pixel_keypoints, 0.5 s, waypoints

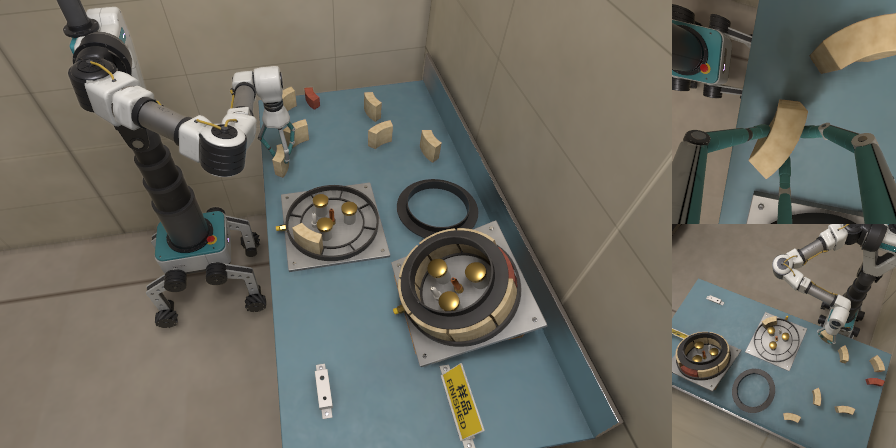R -180 -232 1507, 4 62 79, 99 7 -11, 38, tips 0 -26 199, 20 14 199, -22 14 199. Base. Camera 1086, -4 -62 -78

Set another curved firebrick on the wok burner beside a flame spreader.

R443341468442386467455385472t500525492i474479488m525481490 B500500500
